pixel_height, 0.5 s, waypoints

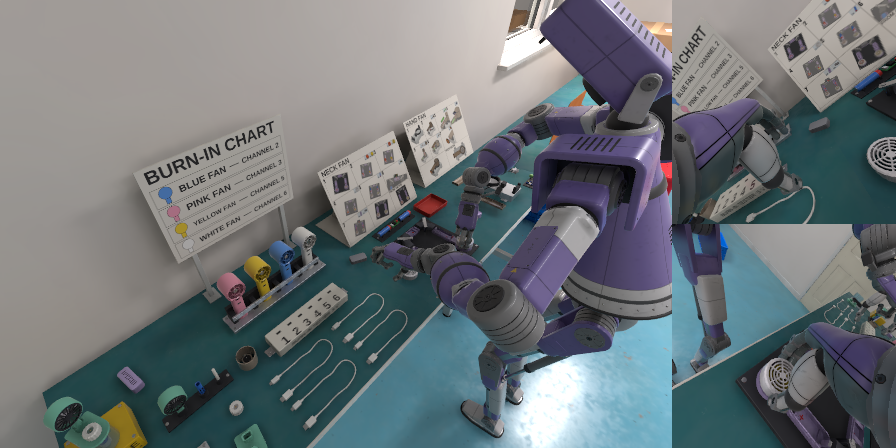R 417 856 888, 0 100 1, -40 1 -92, 51, tips 15 13 124, 24 79 125, 7 79 125, -10 42 57. L 117 791 710, -36 92 16, 67 37 -65, 67, tips 15 -6 124, 24 -87 125, 6 -88 125, -10 -40 66. Base. Camera 899, -3 65 76, 100 5 0

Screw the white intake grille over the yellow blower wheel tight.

R464239043499600501485t503524496i499488498m500488497r500501499 L385267107500500500499t500500500i500500500m500499500r500500500 B500500500
